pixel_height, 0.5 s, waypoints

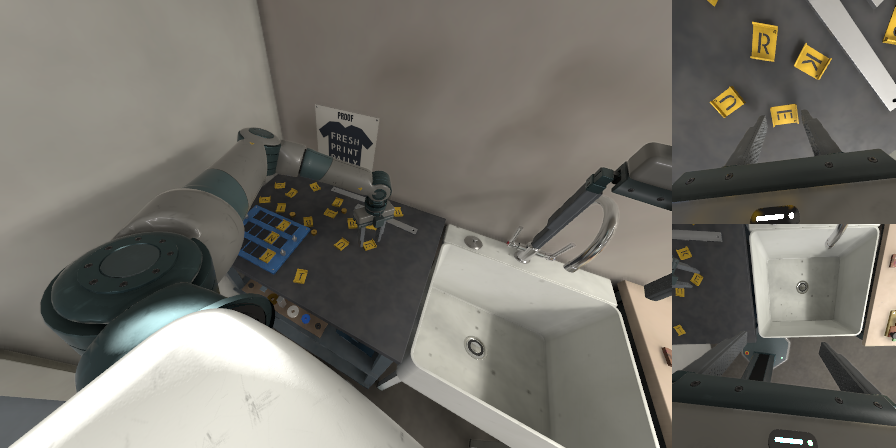R 390 293 182, 0 100 0, 78 0 -63, 128. L 124 674 517, 0 100 0, 94 0 35, 61. Base. Head 39 48. Camera 708, 0 75 66, 100 0 0

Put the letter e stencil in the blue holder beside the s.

R593261416 L368242017 B500500500
